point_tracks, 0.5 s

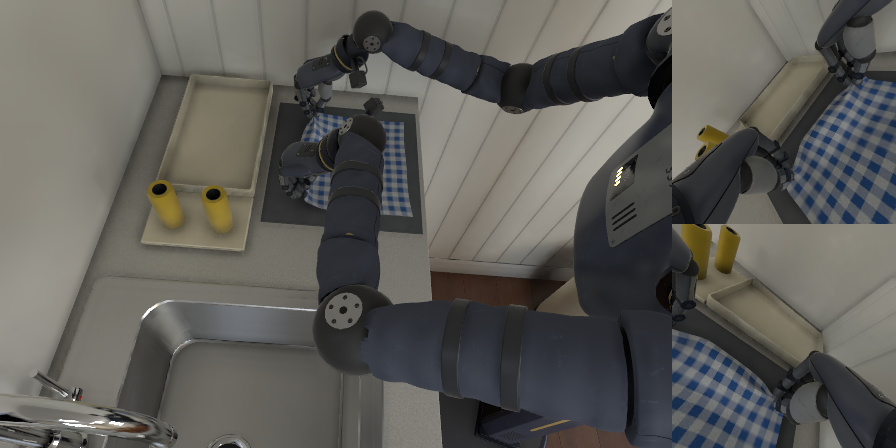R -52 -246 965, -7 53 85, -99 -11 -2, 0, tips 15 38 125, 21 51 126, 4 49 126, -12 47 122, -28 49 109. L -61 -79 862, -7 52 85, 90 40 -17, 0, tips 16 -44 125, 21 -58 125, 3 -50 127, -13 -47 122, -27 -49 109. Base. Camera 742, 7 -52 -85
0: (312.8, 64.3, 0.863)
1: (315.7, 110.6, 0.965)
2: (306.5, 109.6, 0.965)
3: (0.015, 0.038, 0.125)
4: (0.021, 0.051, 0.126)
5: (0.004, 0.049, 0.126)
6: (-0.012, 0.047, 0.122)
7: (-0.028, 0.049, 0.109)
10: (304.1, 140.0, 0.760)
11: (308.3, 184.1, 0.860)
12: (299.2, 180.1, 0.863)
13: (0.016, -0.044, 0.125)
14: (0.021, -0.058, 0.125)
15: (0.003, -0.050, 0.127)
16: (-0.013, -0.047, 0.122)
17: (-0.027, -0.049, 0.109)
base: (0.000, 0.000, 0.000)

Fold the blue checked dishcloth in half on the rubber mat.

0: (347.1, 53.5, 0.841)
1: (346.3, 102.1, 0.943)
2: (337.0, 101.0, 0.942)
3: (0.016, 0.053, 0.120)
4: (0.020, 0.044, 0.123)
5: (0.004, 0.044, 0.123)
6: (-0.012, 0.048, 0.122)
7: (-0.028, 0.050, 0.109)
10: (344.3, 131.0, 0.737)
11: (343.8, 177.2, 0.838)
12: (334.2, 173.1, 0.841)
13: (0.016, -0.057, 0.120)
14: (0.020, -0.052, 0.123)
15: (0.004, -0.043, 0.124)
